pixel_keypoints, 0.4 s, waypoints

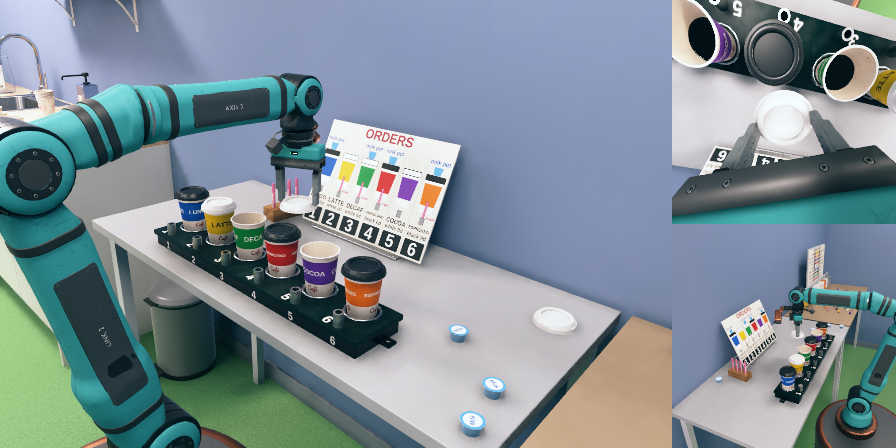R -83 -59 1176, -2 93 37, -95 -13 28, 70. Base. Camera 572, 2 -93 -37

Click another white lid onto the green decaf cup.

R412381501428466494402455509 B500500500
